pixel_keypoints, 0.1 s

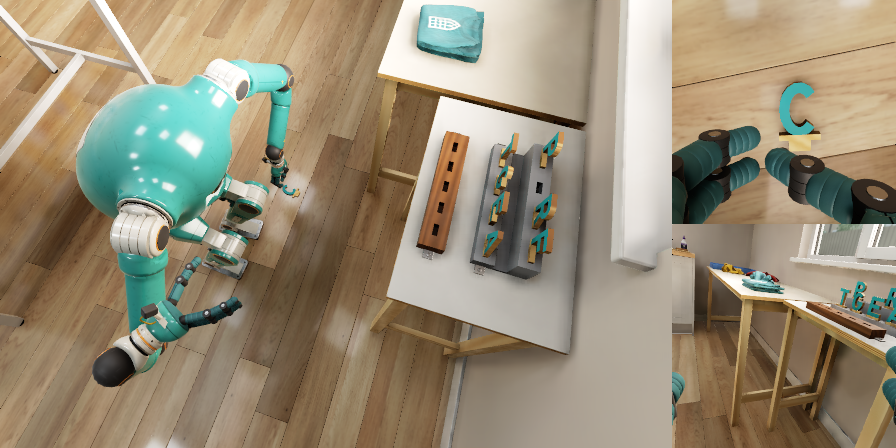R -263 127 779, 70 -63 33, 71 54 -46, 126, tips 0 -75 146, 12 74 147, -12 74 147. L -251 -209 1713, 1 38 93, 53 -79 31, 4, tips 0 -3 138, 12 -23 147, -12 -23 147. Base. Camera 1647, 0 -38 -92

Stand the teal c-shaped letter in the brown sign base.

L442414502448429504444438501t500512503i500500500m500500500 B500500500
